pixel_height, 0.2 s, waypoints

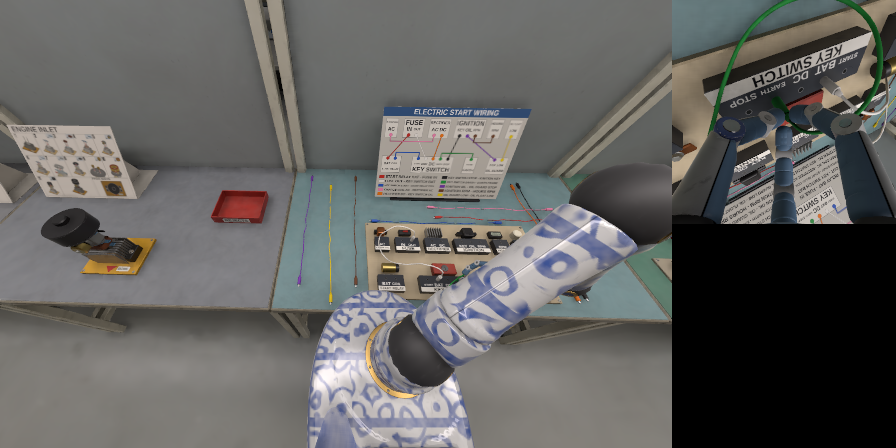R 422 694 273, -38 86 35, -64 -51 57, 9, tips 0 -8 147, 13 7 146, -13 7 146. Base. Head 0 55. Camera 770, 0 82 57, 100 0 0

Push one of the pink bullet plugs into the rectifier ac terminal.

R465277075500500500498t500500500i499500501m501500500 B500500500
